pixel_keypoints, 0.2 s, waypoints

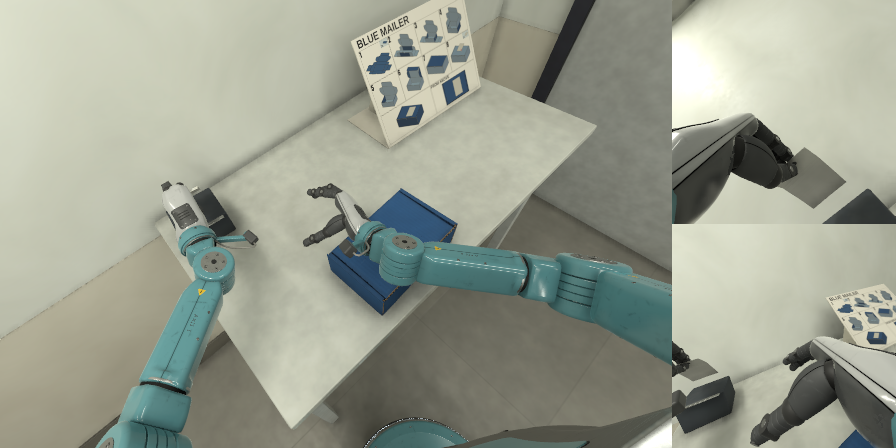R -51 -15 673, -81 15 56, 8 -93 36, 95, tips 15 -9 124, 21 102 126, 4 102 125. L -325 -61 679, -46 -27 85, 37 81 46, 0, tips 15 -38 124, 21 -49 125, 4 -50 125. Base. Camera 675, -10 -57 -82

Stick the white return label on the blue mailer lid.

R524472499472529497478449501t499500500i500500500m500499500 L349475500348461501343449500t501491497i499506498m499503499 B499496502
